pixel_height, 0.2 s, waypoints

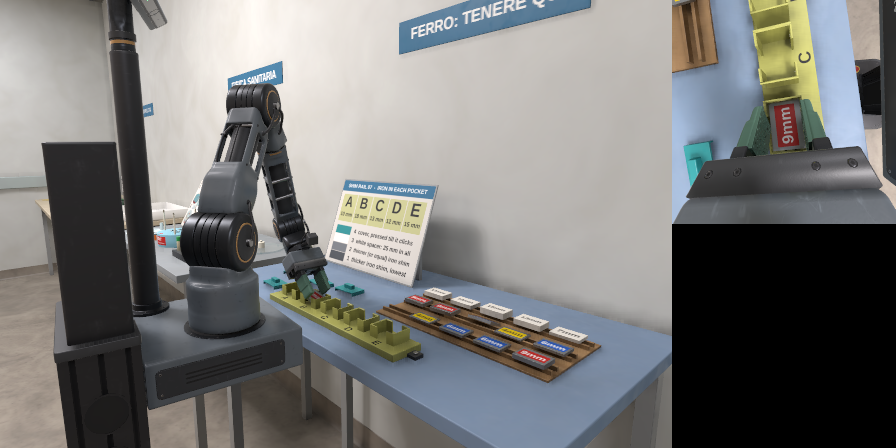R -55 346 1051, 39 77 -50, -79 0 -61, 39. Base. Camera 395, 0 17 99, 100 2 0

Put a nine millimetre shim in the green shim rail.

R315290046500500500489
